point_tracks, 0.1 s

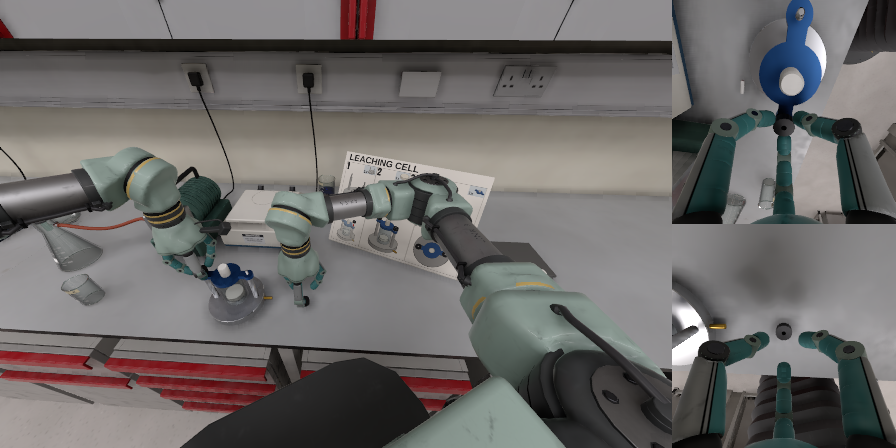R -82 165 560, 0 76 65, 87 32 -37, 39, tips 0 -28 147, 24 14 147, -24 14 146. L -315 104 520, 0 76 65, 61 51 -60, 24, tips 0 21 146, 18 -10 146, -17 -10 146. Base. Head -24 40. Camera 552, 0 -76 -65
0: (297.0, 256.9, 0.483)
1: (292.6, 283.8, 0.571)
2: (312.0, 294.0, 0.549)
3: (0.000, -0.028, 0.147)
4: (0.024, 0.014, 0.147)
5: (-0.024, 0.014, 0.146)
10: (175.6, 229.4, 0.442)
11: (201.6, 274.1, 0.506)
12: (196.9, 262.0, 0.533)
13: (0.000, 0.021, 0.146)
14: (0.018, -0.010, 0.146)
15: (-0.017, -0.010, 0.146)
base: (0.000, 0.000, 0.000)
head: (-0.419, 0.697)

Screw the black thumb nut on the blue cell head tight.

0: (297.0, 256.9, 0.483)
1: (292.6, 283.9, 0.571)
2: (311.9, 294.0, 0.549)
3: (0.000, -0.029, 0.147)
4: (0.024, 0.013, 0.147)
5: (-0.023, 0.014, 0.146)
10: (175.0, 228.7, 0.441)
11: (208.4, 269.4, 0.514)
12: (189.2, 265.6, 0.522)
13: (0.000, 0.024, 0.146)
14: (0.019, -0.011, 0.146)
15: (-0.020, -0.011, 0.146)
